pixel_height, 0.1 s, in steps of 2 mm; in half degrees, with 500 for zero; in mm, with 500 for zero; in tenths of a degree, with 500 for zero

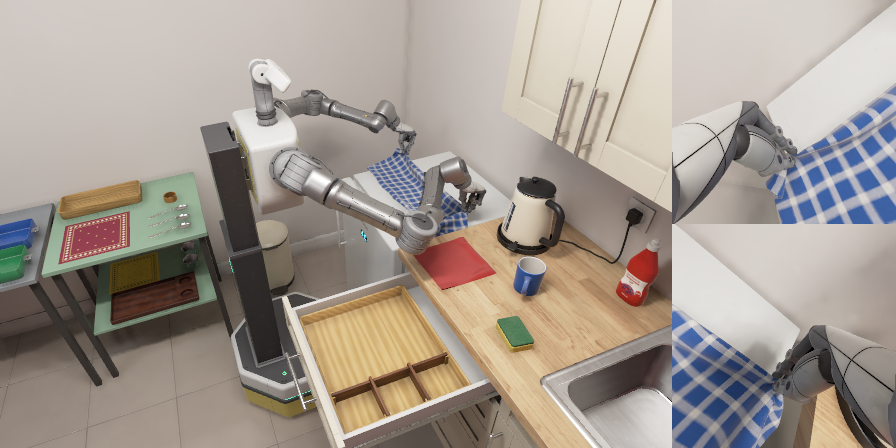R 445 1029 1396, -3 100 -2, 91 3 41, 0, tips 17 40 134, 25 52 135, 8 51 135, -11 47 60. L 267 1028 1863, -3 100 -1, -95 -3 -30, 0, tips 17 -41 135, 27 -53 135, 4 -51 135, -11 -46 61. Base. Camera 1955, -3 61 79, 100 6 0

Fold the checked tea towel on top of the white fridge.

R472210452501500497500t503522491i497489495m497490495r500500500 L410153452502500497500t503475490i495512495m502509495r500500500
